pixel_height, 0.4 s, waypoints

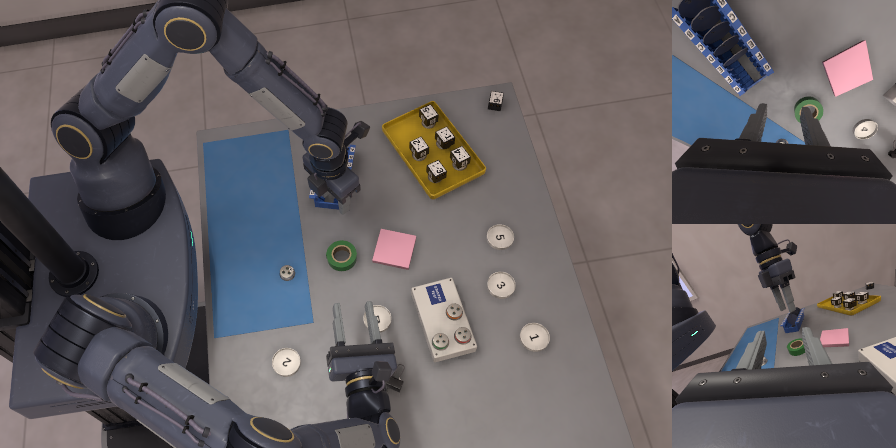R -53 1183 476, -14 1 99, 96 25 13, 48. L -87 1210 724, 1 100 1, 66 0 -75, 44. Base. Camera 1326, -6 87 48, 100 7 0

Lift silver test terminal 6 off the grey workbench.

R352309143500500500500 L290244095499488501500
